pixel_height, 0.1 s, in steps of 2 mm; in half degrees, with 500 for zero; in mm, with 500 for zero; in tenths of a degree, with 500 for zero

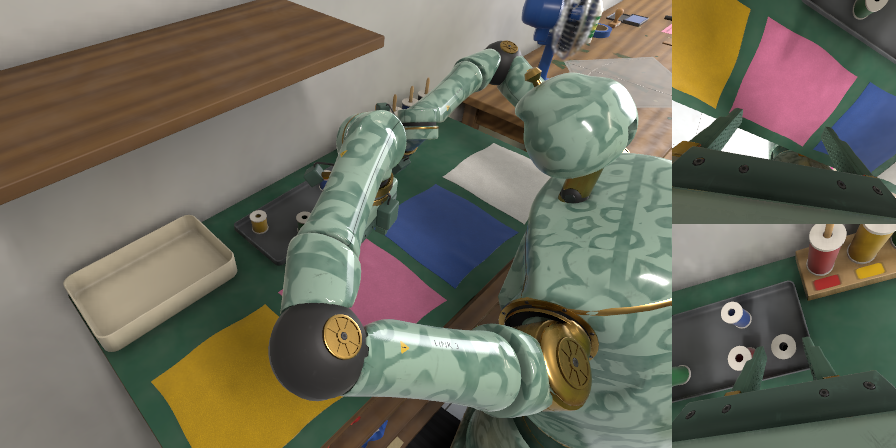R 82 619 824, -35 84 41, 75 -1 67, 51. L 45 530 494, 0 100 0, 53 0 85, 110. Base. Camera 1480, 0 69 72, 100 0 0

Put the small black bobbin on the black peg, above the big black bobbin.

R368176420500500500500 L364248475 B500500500
